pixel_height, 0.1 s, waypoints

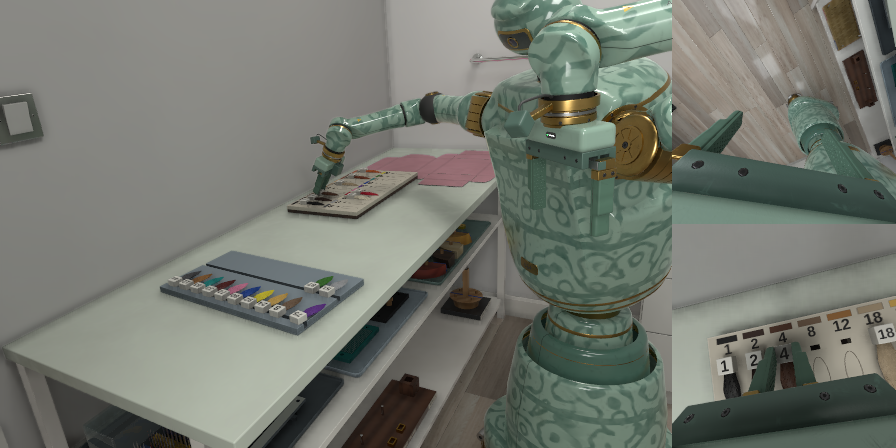R -96 440 1609, -41 88 25, 51 -1 86, 22. L 282 240 645, 4 100 1, -26 0 97, 110. Base. Camera 490, -3 33 94, 100 10 0

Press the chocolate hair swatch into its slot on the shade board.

R319191037499499501478 L565211250 B500500500
